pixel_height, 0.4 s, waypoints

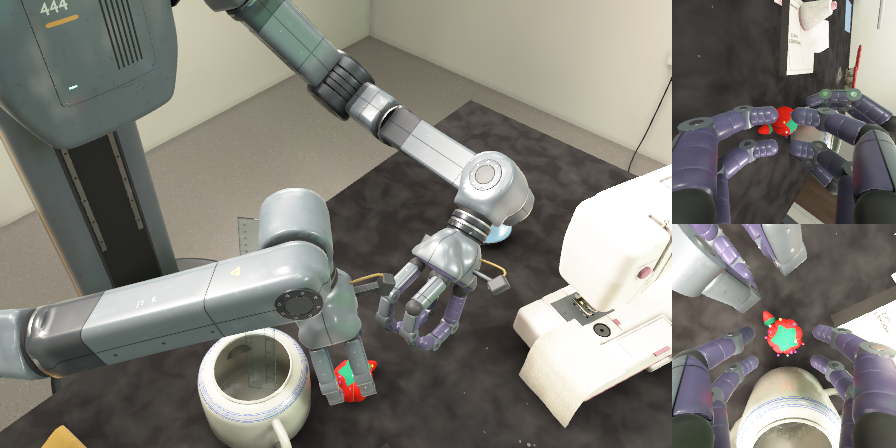R 15 721 452, 23 97 0, 15 -3 -99, 74, tips 22 -46 176, 22 46 176, -22 46 176, -22 -46 176. L 96 718 480, -50 61 -61, -52 -78 -35, 14, tips 22 17 156, 22 -16 156, -22 -16 156, -22 16 156. Camera 802, 0 71 71, 100 0 0

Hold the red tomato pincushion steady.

R352375037500501500501t500500500i500500500m500500500r500500500 L396351076504498502499t500499499i500500500m500500500r500500500
